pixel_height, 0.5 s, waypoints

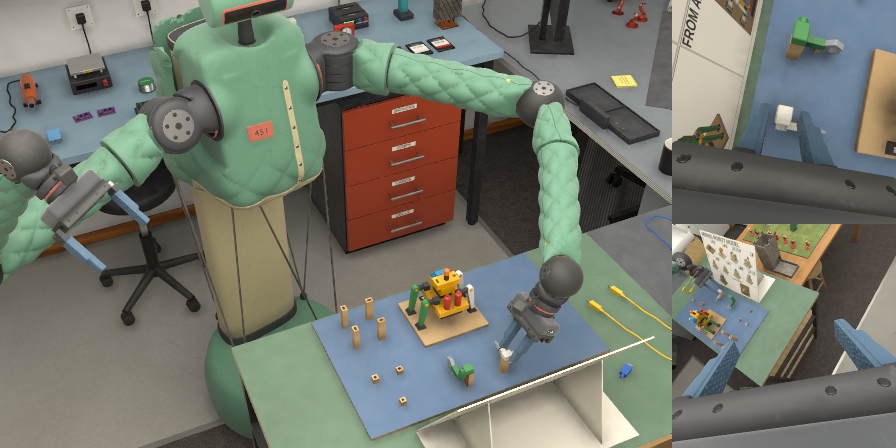R -400 845 971, 68 67 -29, -44 6 -90, 110. L 326 1318 1110, -45 88 -18, -37 0 93, 33. Base. Camera 1395, -3 65 76, 100 4 0

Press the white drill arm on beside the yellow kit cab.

R119241550500500500500 L509350072500500500467 B500500500
